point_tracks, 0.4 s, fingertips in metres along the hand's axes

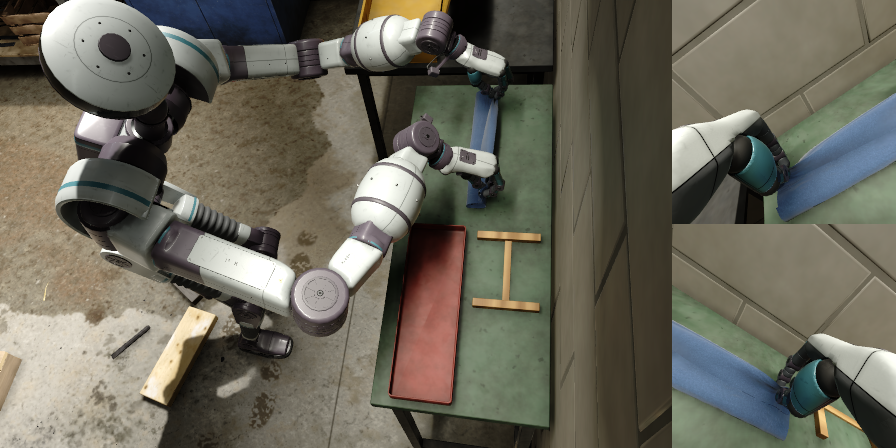R 373 -93 1520, 36 51 78, 91 0 -42, 0, tips 24 53 151, 33 70 155, 6 65 152. L 430 -357 1655, 35 50 79, -91 0 41, 0, tips 20 -53 150, 25 -70 154, 5 -66 152. Base. Camera 2190, -21 -49 -85
0: (474.9, 157.8, 1.426)
1: (479.3, 186.2, 1.524)
2: (487.4, 186.0, 1.516)
3 thumb: (0.024, 0.053, 0.151)
4 index: (0.033, 0.070, 0.155)
5 middle: (0.006, 0.065, 0.152)
10: (485.2, 61.4, 1.560)
11: (488.4, 92.9, 1.659)
12: (495.8, 92.2, 1.651)
13 thumb: (0.020, -0.053, 0.150)
14 index: (0.025, -0.070, 0.154)
15 middle: (0.005, -0.066, 0.152)
base: (0.000, 0.000, 0.000)

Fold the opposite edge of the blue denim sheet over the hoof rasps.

0: (477.9, 161.7, 1.434)
1: (483.4, 189.6, 1.532)
2: (493.7, 189.0, 1.520)
3 thumb: (0.021, 0.045, 0.153)
4 index: (0.030, 0.071, 0.154)
5 middle: (0.006, 0.072, 0.154)
10: (488.0, 66.1, 1.572)
11: (493.5, 96.9, 1.669)
12: (500.9, 96.0, 1.660)
13 thumb: (0.023, -0.061, 0.147)
14 index: (0.029, -0.059, 0.150)
15 middle: (0.006, -0.066, 0.152)
